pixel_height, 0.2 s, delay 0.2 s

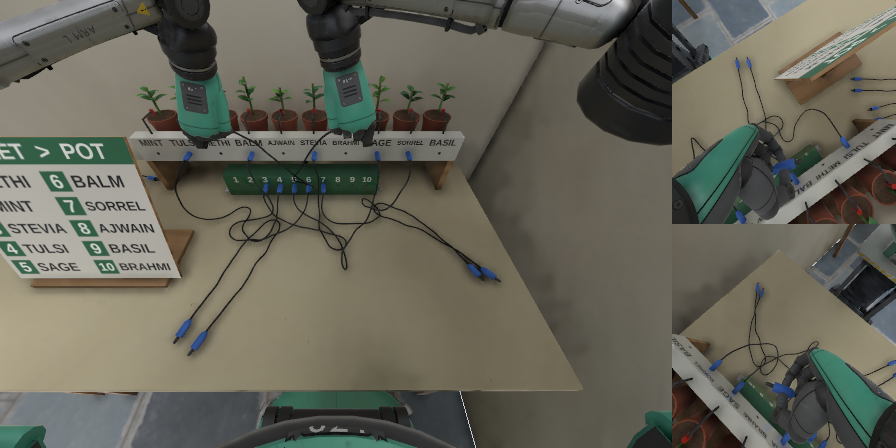R 48 230 439, 10 75 65, 25 61 -75, 2, tips 18 34 106, 18 57 108, 7 45 63, -10 43 56, -22 42 51. L -249 227 443, -20 64 74, 12 -74 67, 2, tips 17 -34 106, 19 -57 108, 7 -45 63, -10 -43 56, -22 -42 51. Base. Head 0 43. Camera 491, 0 77 64, 100 0 0

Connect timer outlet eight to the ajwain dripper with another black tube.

R357150209495466493498t501510495i502490494m500500500r500500500l501500500 L216131252493521506498t501489494i502511494m500500500r500500500l500500500 B500500500
